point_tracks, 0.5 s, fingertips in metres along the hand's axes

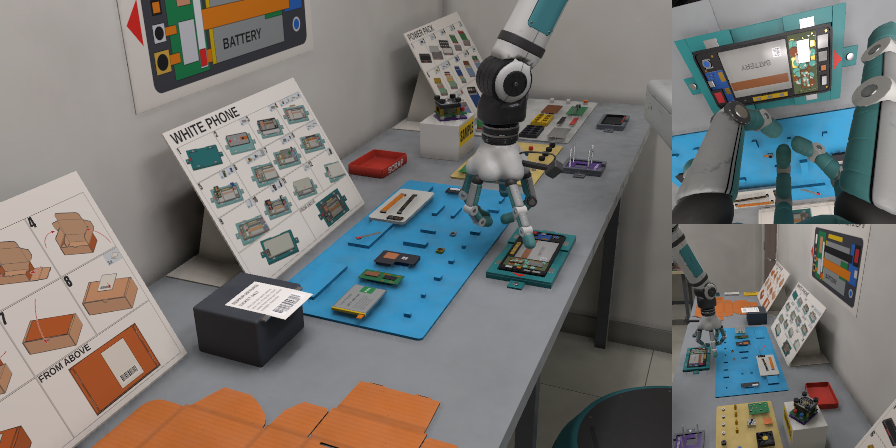R 275 -2 1270, 3 92 40, -100 1 4, 18, tips 0 -17 133, 113 -37 129, 10 13 133, -10 13 133, -112 -36 130. Base. Camera 576, -6 -92 -39
0: (497.7, 156.0, 1.222)
1: (504.6, 221.7, 1.269)
2: (482.5, 221.9, 1.271)
3 thumb: (0.000, -0.017, 0.133)
4 index: (0.113, -0.037, 0.129)
5 middle: (0.010, 0.013, 0.133)
6 ring: (-0.010, 0.013, 0.133)
7 little: (-0.112, -0.036, 0.130)
base: (0.000, 0.000, 0.000)

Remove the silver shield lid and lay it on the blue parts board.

0: (525.7, 163.9, 1.176)
1: (527.3, 228.5, 1.236)
2: (512.9, 234.9, 1.214)
5 middle: (0.009, 0.013, 0.133)
7 little: (-0.114, -0.037, 0.128)
